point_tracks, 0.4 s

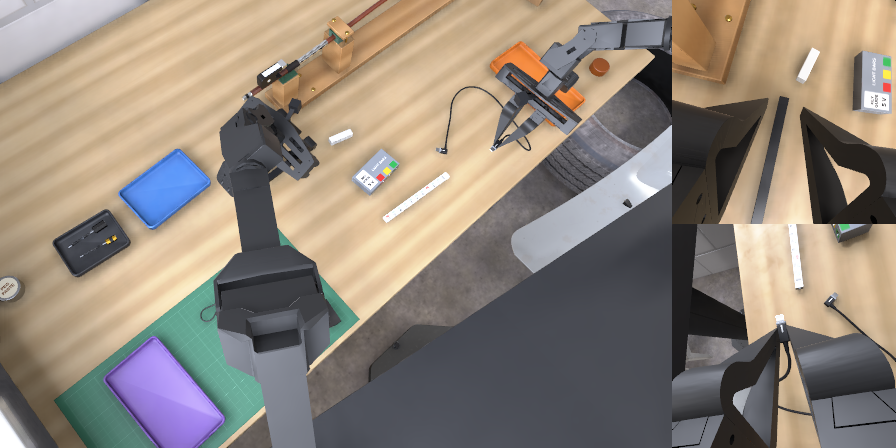R 286 -145 905, -47 66 59, -71 -68 20, 8. L -58 -142 903, 35 -7 94, 67 72 -19, 32. Camera 841, 9 -36 -93
0: (550.0, 81.7, 0.834)
1: (506.9, 143.9, 0.902)
2: (494.5, 133.5, 0.908)
10: (268.8, 134.2, 0.791)
11: (311.2, 150.6, 0.898)
12: (291.4, 129.9, 0.908)

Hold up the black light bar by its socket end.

0: (550.0, 81.8, 0.835)
1: (505.2, 142.5, 0.903)
2: (496.3, 135.0, 0.907)
10: (269.1, 138.9, 0.806)
11: (310.8, 155.1, 0.913)
12: (291.3, 134.7, 0.923)
